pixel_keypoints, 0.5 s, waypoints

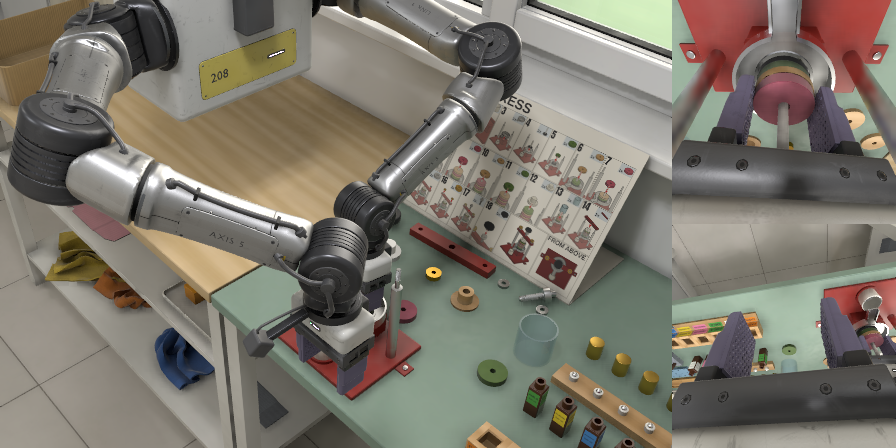R -7 175 971, -2 78 63, -68 -47 56, 60. L 40 116 1288, -2 78 62, -54 -53 65, 49. Base. Camera 994, 2 -78 -63

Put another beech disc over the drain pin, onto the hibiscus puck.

R496604500 L527516499511580500537619497 B500500500
